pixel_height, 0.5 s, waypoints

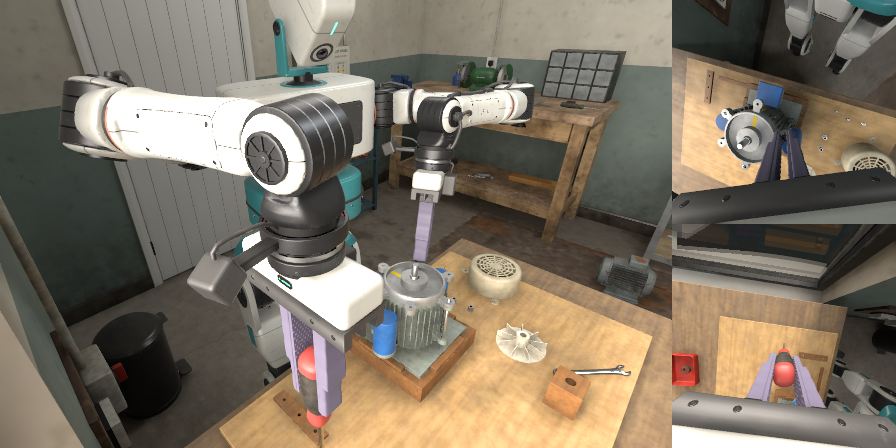R -28 337 255, 0 100 0, -71 0 71, 28. L 157 410 611, -7 98 -19, 35 20 92, 10. Base. Camera 597, -1 49 87, 100 2 0

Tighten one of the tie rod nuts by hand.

R315386261500500500472 L420251187490623476498 B500500500
